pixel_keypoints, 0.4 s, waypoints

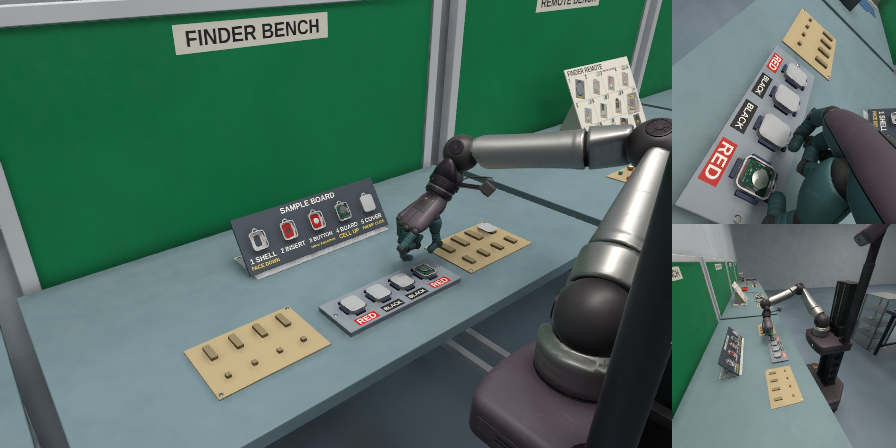R 178 72 1121, 1 89 46, -82 27 -50, 28, tips 16 17 107, 16 77 108, 6 43 74, -10 41 66, -22 39 60. Base. Camera 625, -1 -89 -46

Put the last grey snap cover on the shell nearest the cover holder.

R634433602635500597622508598t499500499i500500500m500500500r500499500l500500500 B500500500
